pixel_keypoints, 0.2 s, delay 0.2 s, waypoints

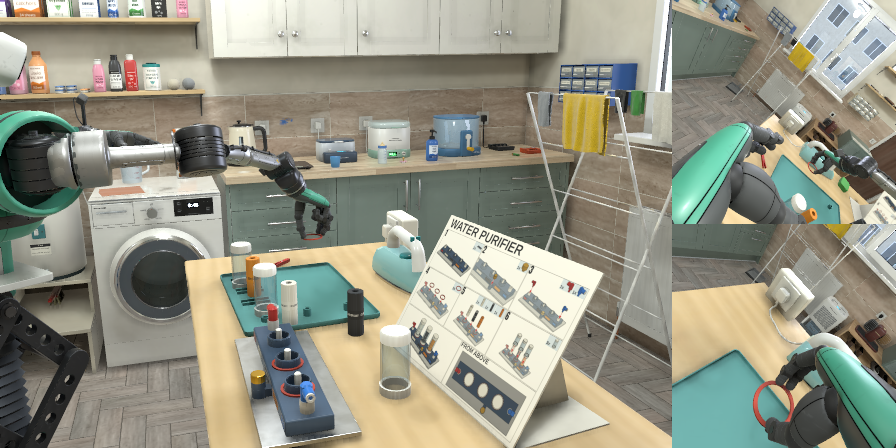R -65 21 1664, 1 96 28, 80 -17 58, 40, tips 15 20 124, 24 74 125, 6 77 125, -10 42 56, -22 42 51. L -526 -206 1695, 80 38 -47, -55 14 -82, 96, tips 15 12 123, 21 -106 124, 4 -106 125, -13 -107 122, -28 -104 102. Base. Camera 570, -2 -97 -24

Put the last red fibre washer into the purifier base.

R471440431462509446477505438t501509499i499496499m500495499r500500499l500500500 L280365499290387499324385499 B500500500
